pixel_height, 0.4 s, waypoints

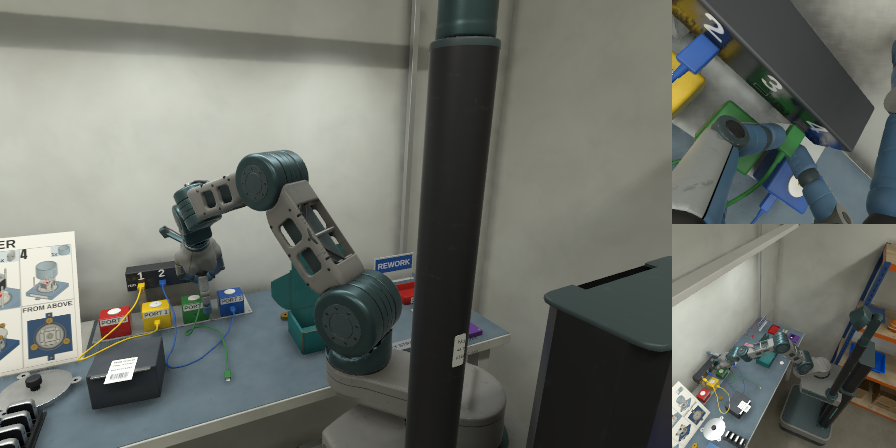R -362 430 978, -19 81 56, 92 -6 39, 8, tips 0 -11 157, 114 0 146, 0 16 158, -97 0 156. Base. Camera 543, 0 27 96, 100 0 0

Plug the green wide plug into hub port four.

R201275115495500513492t500534475i500500500m500449452r499500500 B500500500
